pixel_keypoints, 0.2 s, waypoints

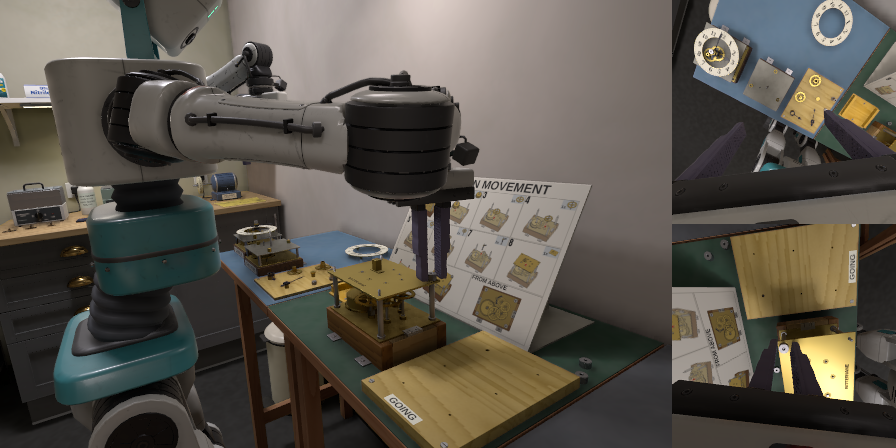R 158 79 647, 6 97 21, -97 11 -21, 22. L -182 -173 1041, 7 97 21, 91 3 -40, 128. Base. Camera 357, -7 -98 -21

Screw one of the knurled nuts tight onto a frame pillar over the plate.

R593463500601564513586574486 L427333500
